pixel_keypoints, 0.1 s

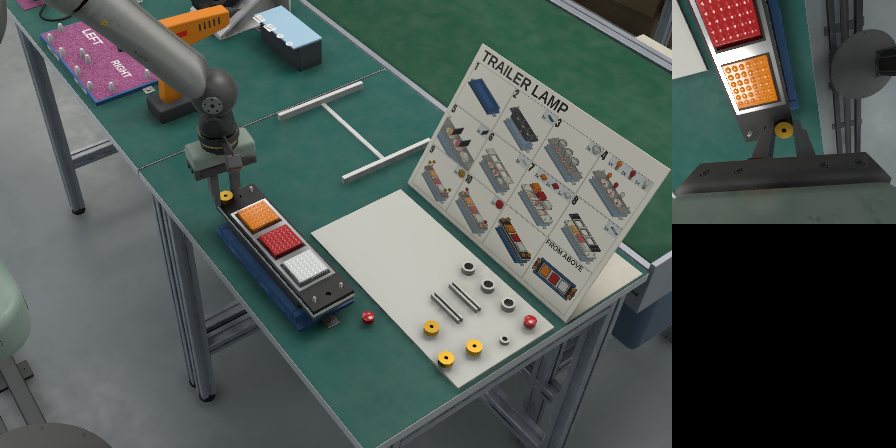R -197 -51 1486, -1 71 70, -89 32 -33, 24. Base. Camera 1089, 1 -71 -70

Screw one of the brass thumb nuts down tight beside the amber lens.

R384379500400456496379456505
